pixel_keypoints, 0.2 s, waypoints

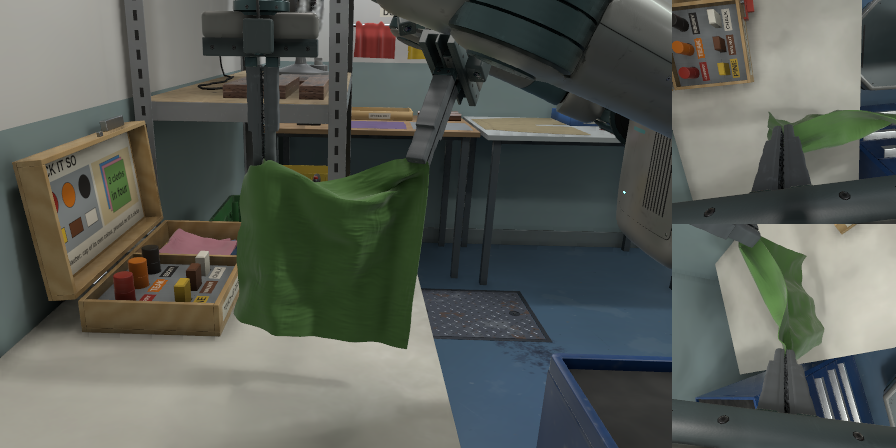R 103 -84 702, -35 89 -28, 40 41 82, 2. L -87 -83 700, -2 95 31, 100 1 1, 2. Base. Camera 426, 1 -95 -31

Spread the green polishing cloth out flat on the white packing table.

R613270486581382482587398487 L423231487436386486414386487 B500500501
